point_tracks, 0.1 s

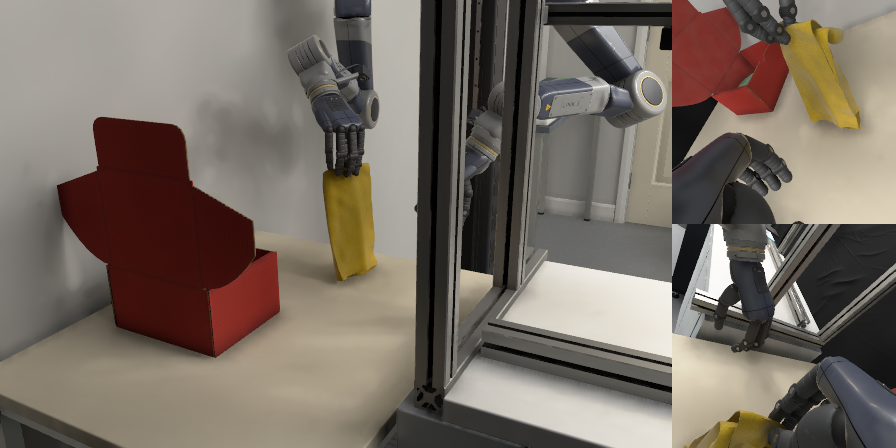R 28 -104 1270, 7 97 24, 45 19 -88, 0, tips 14 37 125, 22 52 126, 4 51 126, -12 47 122, -28 49 110. L 196 -5 1223, 3 94 34, 98 -9 18, 39, tips 15 -20 124, 21 -74 125, 4 -74 125, -13 -75 122, -28 -76 109. Base. Camera 549, -3 -94 -34
0: (345.3, 102.8, 1.241)
1: (347.3, 166.9, 1.279)
2: (352.3, 168.1, 1.262)
3: (0.014, 0.037, 0.125)
4: (0.022, 0.052, 0.126)
5: (0.004, 0.051, 0.126)
6: (-0.012, 0.047, 0.122)
7: (-0.028, 0.049, 0.110)
10: (445.6, 155.5, 1.182)
11: (459.3, 218.7, 1.228)
12: (428.1, 221.8, 1.218)
13: (0.015, -0.020, 0.124)
14: (0.021, -0.074, 0.125)
15: (0.004, -0.074, 0.125)
16: (-0.013, -0.075, 0.122)
17: (-0.028, -0.076, 0.109)
base: (0.000, 0.000, 0.000)

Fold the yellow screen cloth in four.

0: (345.8, 102.6, 1.246)
1: (347.3, 166.5, 1.283)
2: (351.1, 167.8, 1.265)
3: (0.016, 0.048, 0.121)
4: (0.021, 0.045, 0.123)
5: (0.004, 0.048, 0.124)
6: (-0.012, 0.048, 0.122)
10: (445.5, 155.5, 1.182)
11: (459.2, 218.7, 1.228)
12: (428.1, 221.8, 1.218)
14: (0.021, -0.073, 0.125)
17: (-0.028, -0.077, 0.109)
